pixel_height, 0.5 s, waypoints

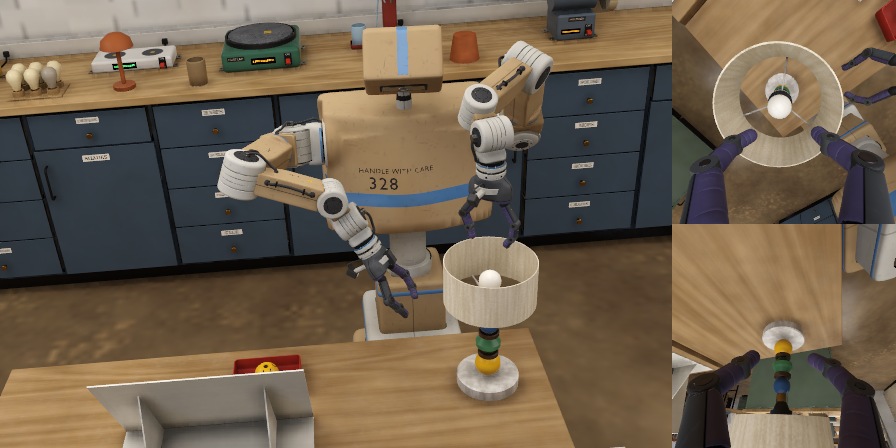R 86 1141 1574, 52 83 -21, 37 0 93, 55, tips 0 -36 146, 0 35 147. L 256 944 1517, 0 100 -1, -83 0 55, 62, tips 0 40 146, 0 -39 147. Base. Camera 1328, -4 51 86, 100 7 0

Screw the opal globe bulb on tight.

R407301187500500500501t500500500i500500500 L487220414500496500500t500500500i500500500 B500500500
